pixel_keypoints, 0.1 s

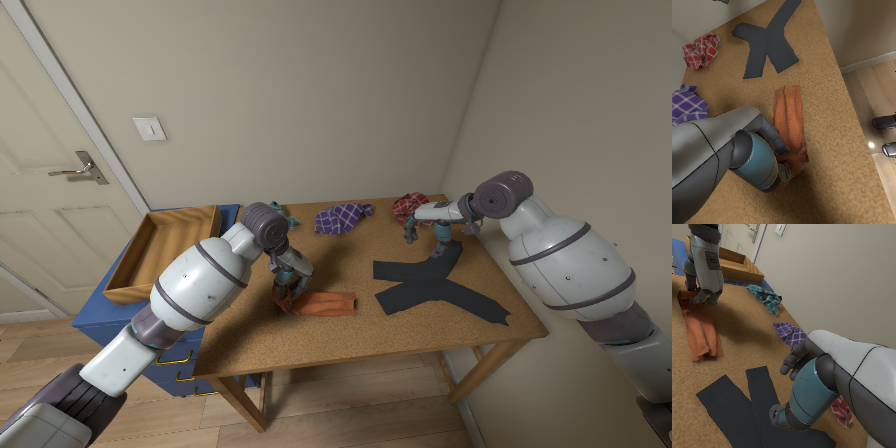R 246 58 710, 1 75 66, -65 -50 57, 55, tips 21 20 153, 30 96 155, 6 96 154. L -142 198 718, -38 81 44, -79 -4 -61, 2, tips 23 -48 151, 31 -70 154, 6 -69 153. Base. Head -6 41. Camera 1506, 0 -75 -66

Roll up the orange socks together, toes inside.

R596479500598541496574518503t500500500i500500500m500499500 L470558515451603514455602506t501480492i499515494m501505498 B500500500
